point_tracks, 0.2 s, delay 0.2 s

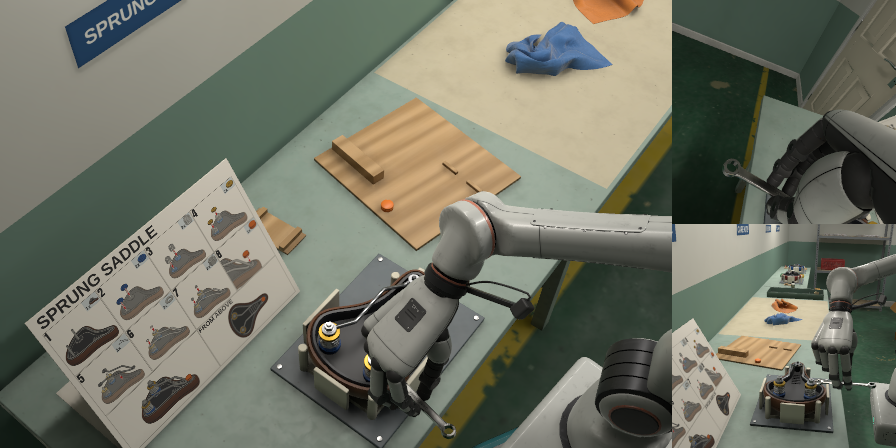R 119 260 1224, 11 72 69, -83 44 -33, 7, tips 21 50 177, 34 78 178, 8 80 177, -14 61 79, -31 60 72. Base. Camera 1256, -1 -63 -77
0: (410.5, 346.8, 1.141)
1: (421.2, 390.7, 1.228)
2: (406.7, 400.0, 1.219)
3: (0.021, 0.050, 0.177)
4: (0.034, 0.078, 0.178)
5: (0.008, 0.080, 0.177)
6: (-0.014, 0.061, 0.079)
7: (-0.031, 0.060, 0.072)
base: (0.000, 0.000, 0.000)

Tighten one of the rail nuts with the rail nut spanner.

0: (409.9, 341.4, 1.148)
1: (419.0, 386.5, 1.234)
2: (408.5, 393.3, 1.227)
3: (0.025, 0.080, 0.166)
4: (0.031, 0.063, 0.172)
5: (0.007, 0.068, 0.172)
